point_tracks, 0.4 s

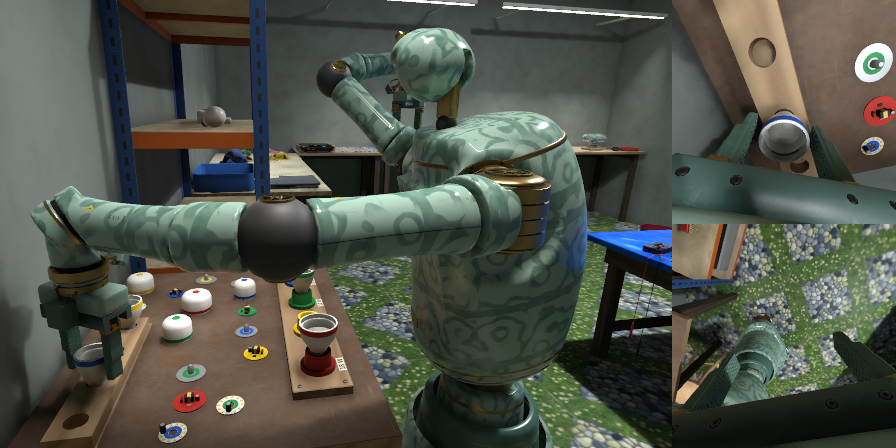R 217 -279 1286, -2 97 26, 65 -19 74, 110. L -343 198 595, -2 96 27, 95 11 -30, 61. Base. Camera 411, 2 -96 -27
0: (408.4, 91.1, 1.255)
1: (394.2, 132.7, 1.238)
2: (416.6, 131.6, 1.334)
10: (81.5, 284.5, 0.563)
11: (115.9, 368.5, 0.583)
12: (72.0, 356.8, 0.608)
base: (0.000, 0.000, 0.000)

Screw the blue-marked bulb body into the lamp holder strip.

10: (81.6, 283.5, 0.563)
11: (110.4, 366.1, 0.586)
12: (77.4, 357.3, 0.604)
